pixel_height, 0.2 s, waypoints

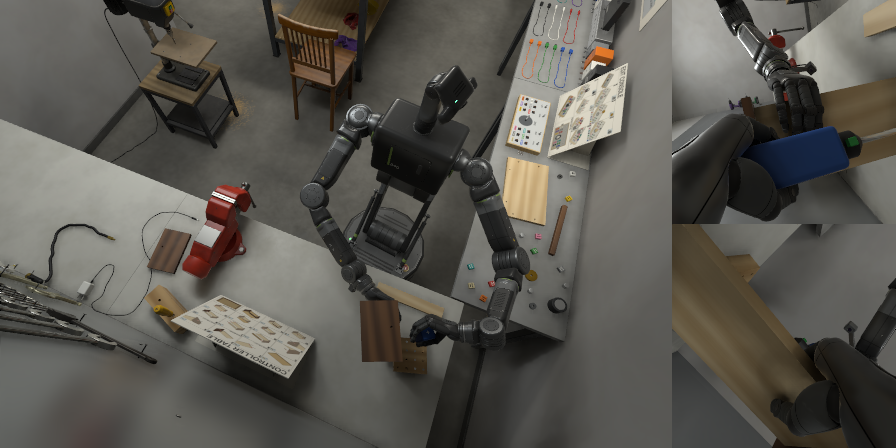R 160 1188 142, 3 -10 -99, 98 21 1, 8, tips 15 39 124, 20 64 125, 4 61 124, -12 58 120, -27 59 109. L 245 1129 103, -69 53 -49, 60 5 -80, 10, tips 14 -33 123, 22 -64 124, 4 -52 125, -12 -56 121, -28 -58 109. Base. Camera 1380, -1 91 41, 100 1 0

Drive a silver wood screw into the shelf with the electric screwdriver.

R385328189501500501492t500538477i500476490m500486493r500495499l500500500 L412340222500500499490t499489497i500507498m500501499r500502499l500500500 B500500500
